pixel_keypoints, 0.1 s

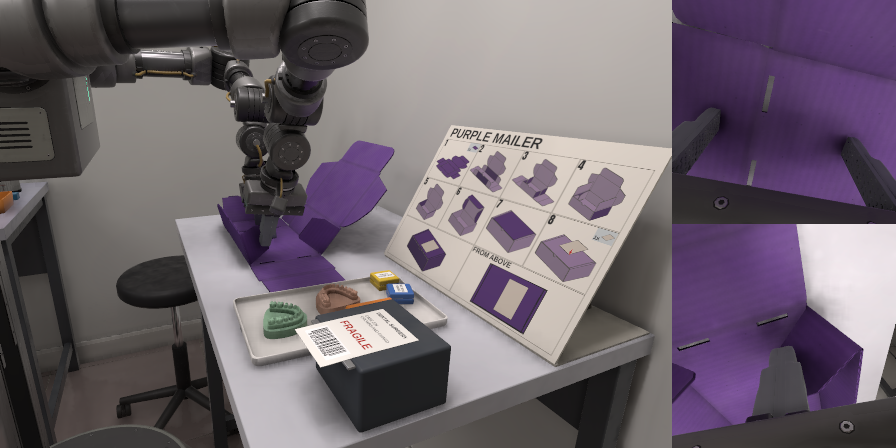R -141 29 858, -26 81 52, -91 -2 -42, 0. L -173 6 1048, 8 94 33, 40 27 -87, 110. Base. Camera 330, 0 -96 -29

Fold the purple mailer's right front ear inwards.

R430449521424523520414523520 L422436500436520500422495505 B500500500
